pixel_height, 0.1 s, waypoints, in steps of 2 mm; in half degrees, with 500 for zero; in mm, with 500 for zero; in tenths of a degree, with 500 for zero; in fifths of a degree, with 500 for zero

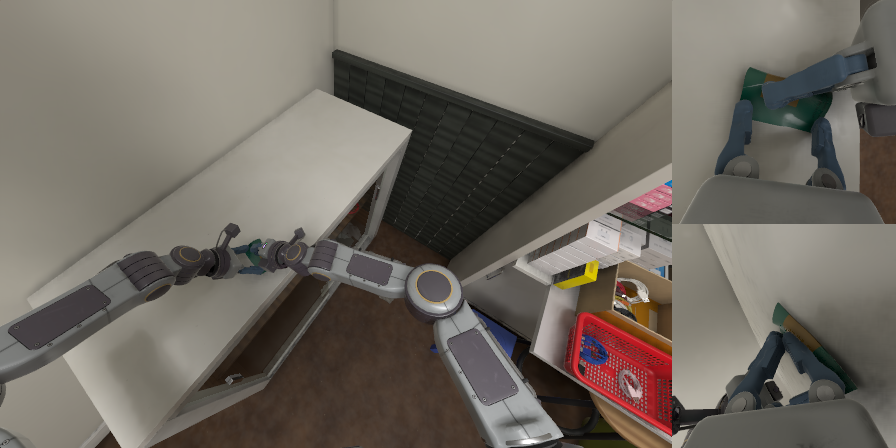R -217 572 244, -79 51 34, 47 86 -21, 0. L -231 576 218, 43 82 38, 66 0 -75, 66. Base. Head -6 60. Camera 1512, 0 87 50, 100 0 0

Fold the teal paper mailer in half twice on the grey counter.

R256246470501500499500 L250260466499500501500 B500500500 E499500
